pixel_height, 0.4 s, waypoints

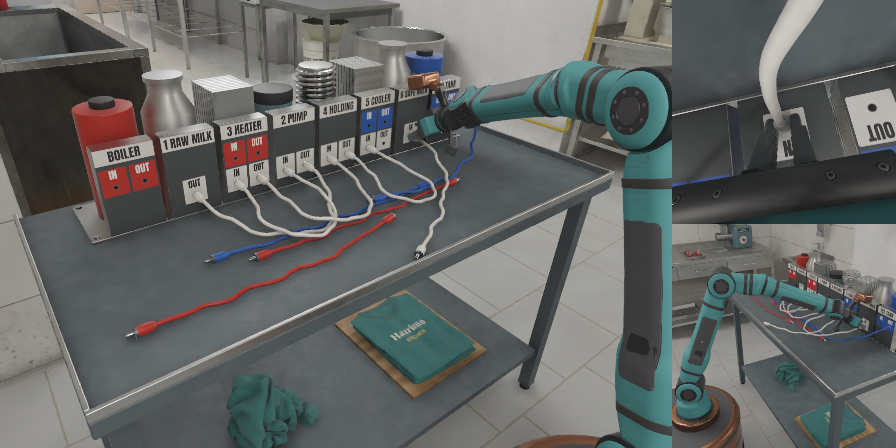R 238 509 1367, -48 59 65, -80 0 -59, 16. Camera 568, 1 51 86, 100 -2 0

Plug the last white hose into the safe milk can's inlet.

R414135060500500500515
